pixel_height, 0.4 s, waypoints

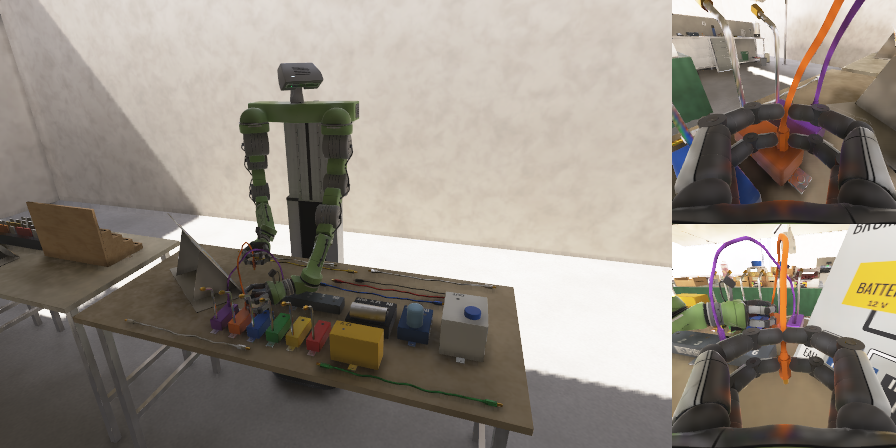R -361 717 1389, -8 5 -100, -100 0 8, 0, tips 19 -7 128, 18 6 130, -18 12 129, -18 -11 129. L -349 755 1144, -92 12 -37, -37 0 93, 2, tips 18 11 129, 18 -8 129, -18 -14 130, -18 12 129. Base. Camera 827, -1 38 93, 100 3 0

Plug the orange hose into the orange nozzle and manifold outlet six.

R252260109500501500500t500515489i500473477m500474482r500528480 L252291102501500500518t500507502i500490502m500496501r500505501 B500500500
